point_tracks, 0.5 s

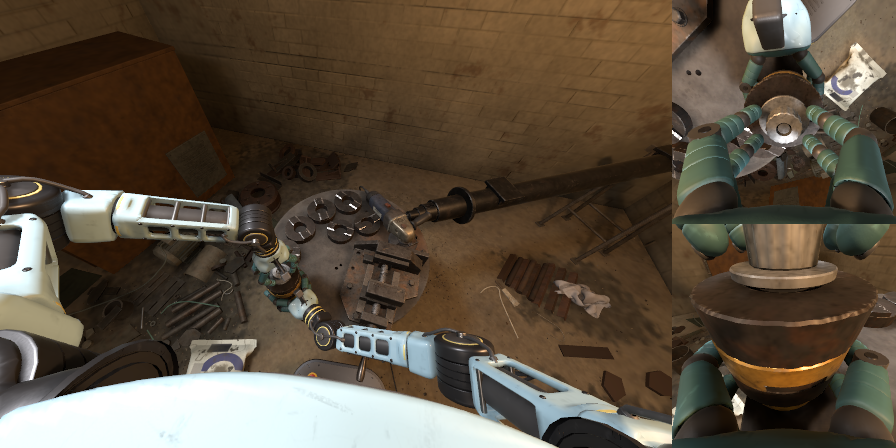R -159 192 711, -67 -41 62, 72 -56 40, 98, tips 19 -59 132, 19 56 132, -19 48 132, -19 -48 132. L -161 132 631, 1 58 81, -80 49 -35, 45, tips 18 30 131, 19 -31 131, -19 -31 131, -19 30 131. Base. Head 9 54. Camera 1472, 0 -59 -81
0: (307.0, 308.1, 0.637)
1: (269.1, 296.5, 0.687)
2: (299.5, 271.4, 0.735)
3: (0.019, -0.059, 0.132)
4: (0.019, 0.056, 0.132)
5: (-0.019, 0.048, 0.132)
6: (-0.019, -0.048, 0.132)
10: (267.3, 249.2, 0.534)
11: (267.6, 276.7, 0.620)
12: (288.1, 263.5, 0.642)
13: (0.018, 0.030, 0.131)
14: (0.019, -0.031, 0.131)
15: (-0.019, -0.031, 0.131)
16: (-0.019, 0.030, 0.131)
base: (0.000, 0.000, 0.000)
head: (0.150, 0.941)

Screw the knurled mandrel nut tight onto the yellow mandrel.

0: (307.2, 308.0, 0.637)
1: (271.2, 294.8, 0.690)
2: (297.8, 272.9, 0.732)
3: (0.019, -0.032, 0.135)
4: (0.019, 0.013, 0.131)
5: (-0.019, -0.001, 0.122)
6: (-0.019, -0.002, 0.123)
10: (267.5, 249.3, 0.534)
11: (272.7, 280.4, 0.614)
12: (283.3, 260.2, 0.649)
15: (-0.019, -0.030, 0.131)
16: (-0.019, 0.030, 0.130)
